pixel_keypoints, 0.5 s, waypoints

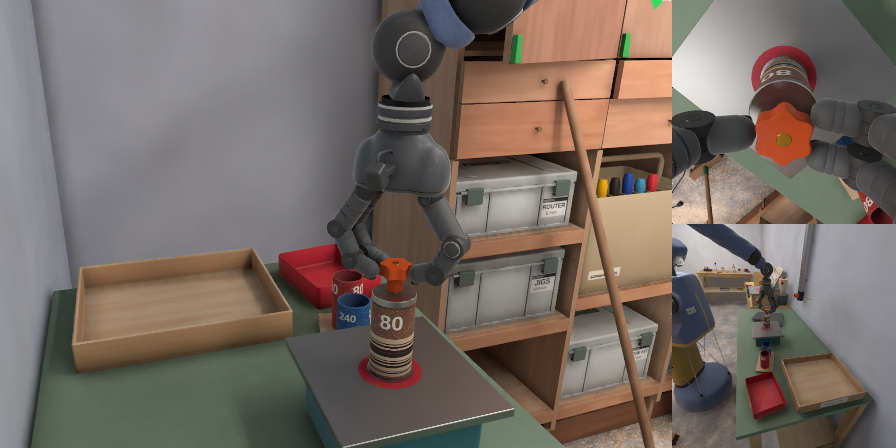R 71 62 715, -2 94 34, -86 -19 47, 33, tips 0 -29 159, 15 26 160, -15 25 160. Camera 1338, 2 -94 -34

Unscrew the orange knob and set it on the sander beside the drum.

R564434500564595476551561524t500496500i500507500m500508500
